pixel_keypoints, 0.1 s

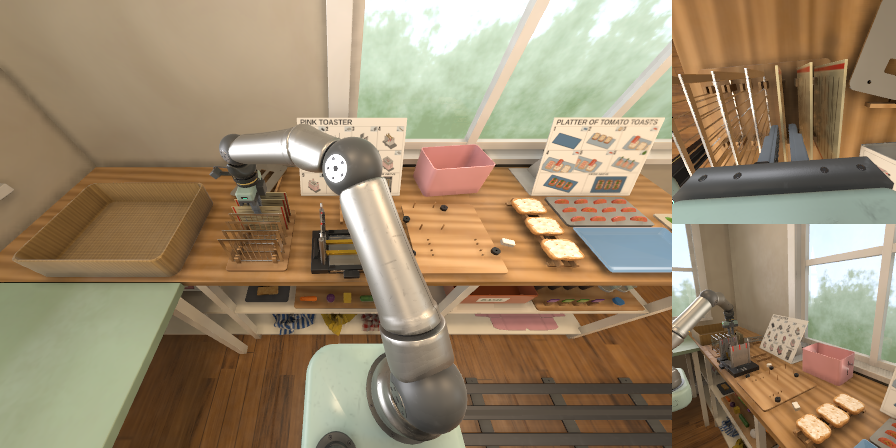R -259 -48 749, 0 64 77, -1 -77 64, 13. Base. Camera 1481, 0 -64 -77

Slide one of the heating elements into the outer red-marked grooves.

R412435501422481507423474495 B500500500
